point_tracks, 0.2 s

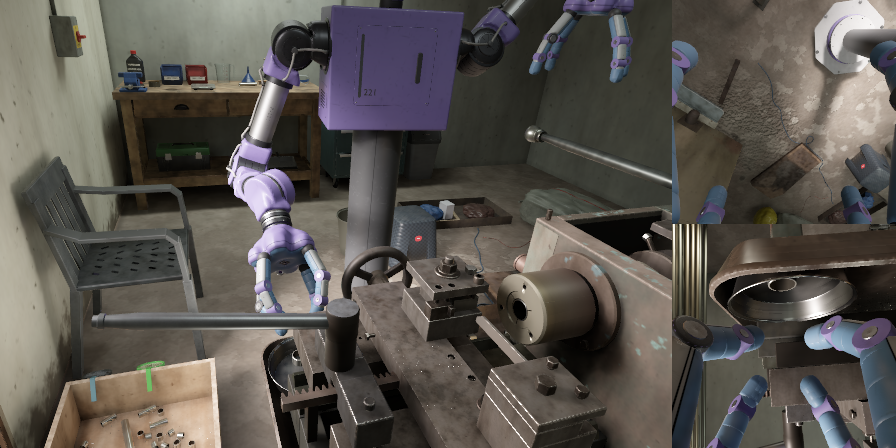R -69 169 774, 25 87 -43, 78 -45 -44, 58, tips 0 -39 179, 40 1 179, 0 38 178, -38 0 179. L 549 -350 974, -5 90 43, -98 3 -17, 195, tips 0 110 179, 110 0 179, 0 -110 179, -110 0 179. Camera 602, 4 -90 -43
0: (283.2, 256.9, 0.826)
1: (281.0, 324.7, 0.791)
2: (313.1, 309.5, 0.757)
3: (0.000, -0.039, 0.179)
4: (0.040, 0.001, 0.179)
5: (0.000, 0.038, 0.178)
6: (-0.038, 0.000, 0.179)
10: (595.4, 7.9, 0.922)
11: (536.0, 66.0, 0.955)
12: (620.9, 68.9, 0.992)
13: (0.000, 0.110, 0.179)
14: (0.110, 0.000, 0.179)
15: (0.000, -0.110, 0.179)
16: (-0.110, 0.000, 0.179)

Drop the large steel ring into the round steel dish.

0: (274.5, 239.1, 0.814)
1: (271.8, 307.2, 0.780)
2: (304.3, 290.8, 0.745)
4: (0.039, 0.001, 0.179)
5: (0.000, 0.039, 0.179)
6: (-0.039, 0.000, 0.179)
10: (595.4, 7.9, 0.922)
11: (536.0, 66.0, 0.955)
12: (620.9, 68.8, 0.992)
